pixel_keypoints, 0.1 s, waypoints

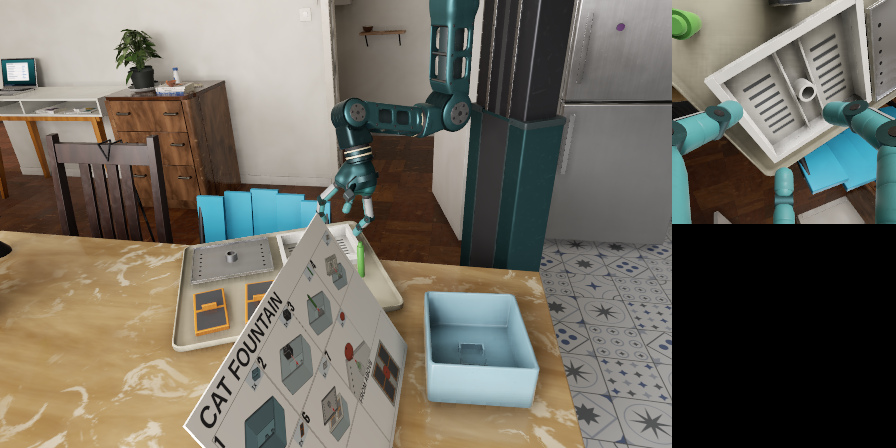R 15 -14 1093, -27 77 58, -69 -57 44, 77, tips 0 -48 153, 40 23 153, -41 23 153. Base. Camera 592, -6 -89 -46

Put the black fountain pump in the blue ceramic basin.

R510425490511506483484477483t500504500i498499500m501499500 B500500500
